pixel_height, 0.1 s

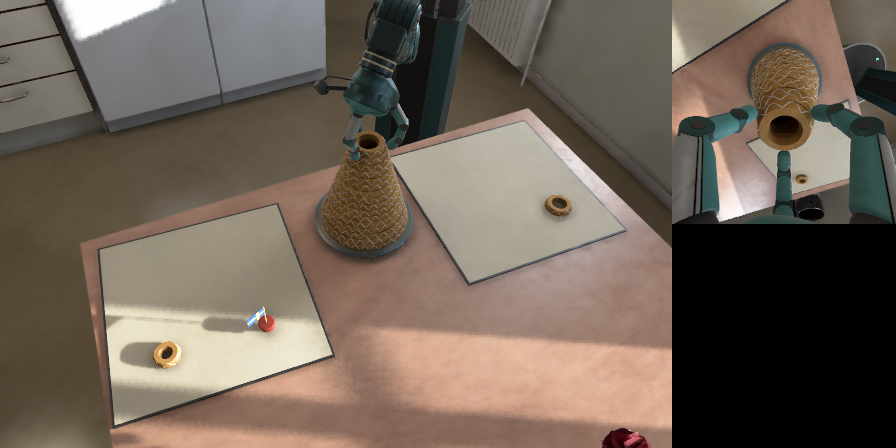R 65 703 781, 0 100 0, 59 0 81, 74, tips 0 -45 152, 39 23 152, -39 23 152. Base. Camera 948, 0 78 63, 100 0 0

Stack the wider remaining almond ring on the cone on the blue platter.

R367138249500500500501t500500500i501500500m500500500 B500500500
